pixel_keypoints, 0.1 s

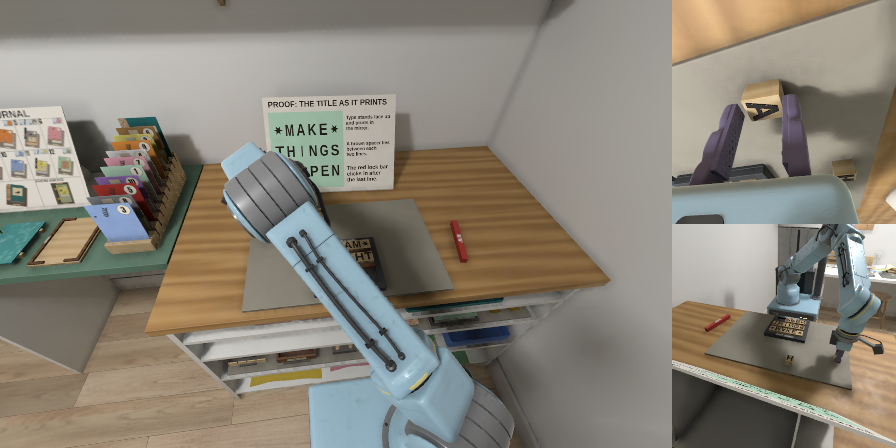R -204 3 800, 0 69 73, -5 -73 69, 36. Camera 620, 0 -69 -72

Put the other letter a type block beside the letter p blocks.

R420453499428504515429496484
